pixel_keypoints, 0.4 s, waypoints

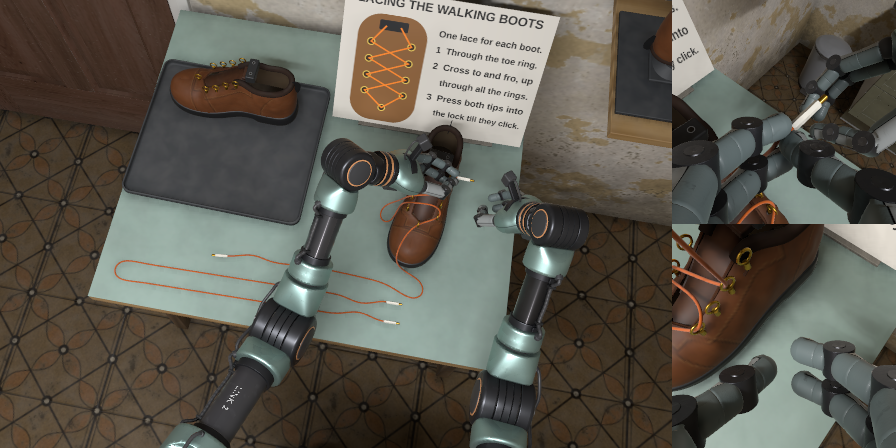R 295 -33 1339, -25 -16 95, 88 -45 16, 8, tips 0 -13 146, 12 12 146, -12 12 146. L 207 -83 1287, 80 6 60, 34 78 -53, 0, tips 0 6 146, 12 -4 148, -12 0 147. Base. Camera 2144, 1 -36 -93

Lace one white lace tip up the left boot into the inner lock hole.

R684488499645480500660467500t500500500i500500501m500500500 L557438480622427452615413457t500495498i500505498m500504498 B500500500
